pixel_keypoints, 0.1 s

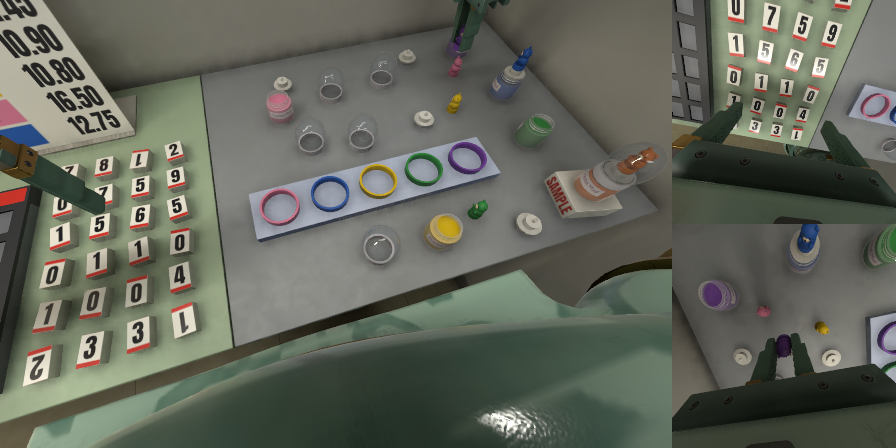R 240 -353 469, 17 35 92, 29 88 -39, 21. L -315 -7 252, 0 39 92, 96 -27 11, 110. Base. Camera 1191, 0 -40 -92

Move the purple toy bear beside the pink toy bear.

R639138571614238550622253560 L073358499 B500500500
